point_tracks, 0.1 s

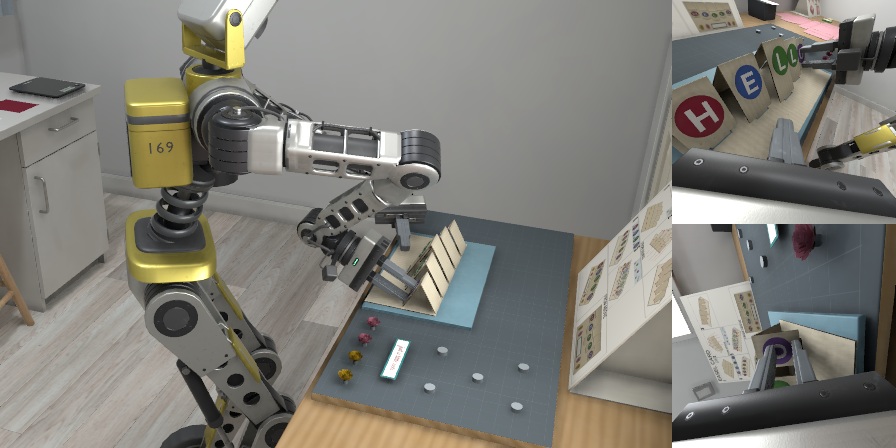R 133 124 1495, 82 56 -11, -45 76 47, 23. L 149 44 1689, 6 79 -61, -100 1 -8, 0. Base. Camera 817, 3 -90 -44
0: (353.0, 252.2, 1.508)
1: (410.3, 279.5, 1.485)
2: (399.3, 295.6, 1.505)
10: (397.8, 200.5, 1.762)
11: (399.3, 243.5, 1.688)
12: (408.5, 243.3, 1.690)
base: (0.000, 0.000, 0.000)

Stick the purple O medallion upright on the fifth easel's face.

0: (354.6, 252.4, 1.502)
1: (411.8, 281.0, 1.486)
2: (399.9, 296.4, 1.507)
10: (396.7, 205.1, 1.768)
11: (397.5, 249.3, 1.697)
12: (406.6, 249.2, 1.699)
